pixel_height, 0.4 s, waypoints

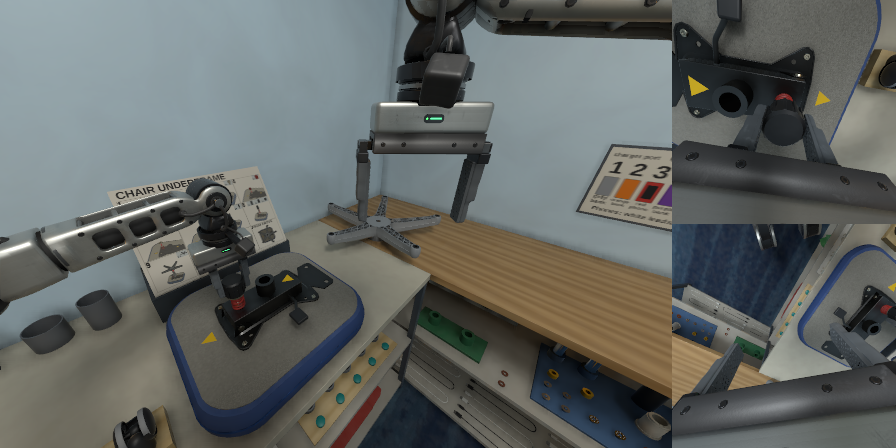R 94 115 261, 0 100 0, -100 0 3, 110. L -230 352 384, 1 100 0, -75 0 -67, 45. Base. Head 2 27. Camera 546, 0 46 89, 100 0 0

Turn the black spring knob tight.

R409210431 L232284195501597500497 B500500500
